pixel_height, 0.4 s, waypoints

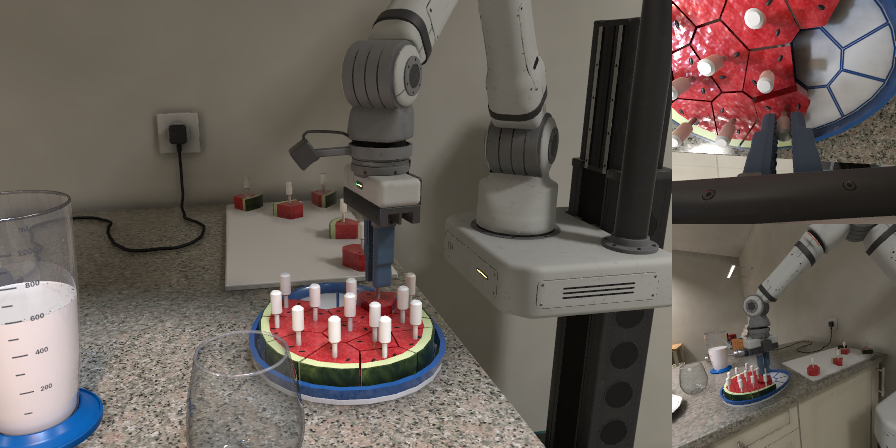R 47 248 650, -1 100 0, -33 0 94, 11. Camera 323, 0 28 96, 100 1 0

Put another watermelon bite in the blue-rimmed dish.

R377280065500500500498
